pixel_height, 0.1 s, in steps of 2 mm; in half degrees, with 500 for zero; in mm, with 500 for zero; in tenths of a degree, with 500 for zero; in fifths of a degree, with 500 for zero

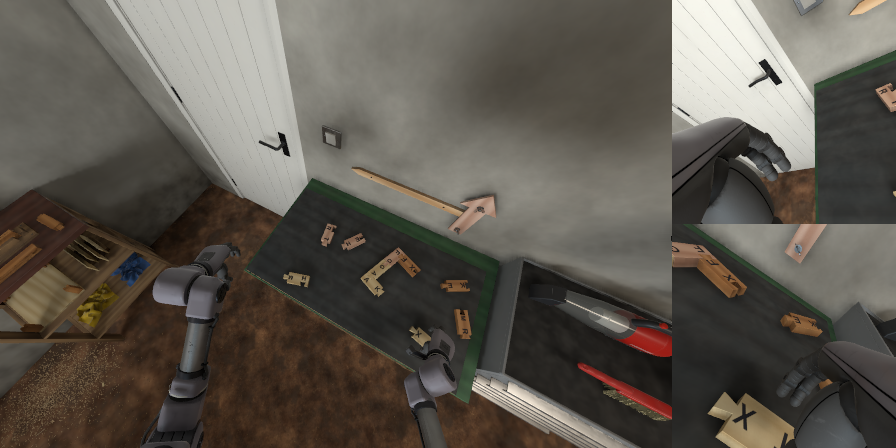R 335 922 -6, 0 100 0, 67 0 74, 61, tips 15 9 124, 24 85 125, 5 85 125, -11 40 66, -27 38 59. L -330 695 205, 0 100 0, 0 0 -100, 66, tips 15 -6 124, 24 -87 125, 5 -87 125, -11 -40 66, -27 -38 59. Base. Head 0 63. Camera 1846, 0 89 45, 100 0 0

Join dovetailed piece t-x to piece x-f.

R425339453500500500482t500510500i499490500m500490500r500501499l500500500 L231265575500500500501t500500500i500500500m500500500r500500499l500500500 B500500500
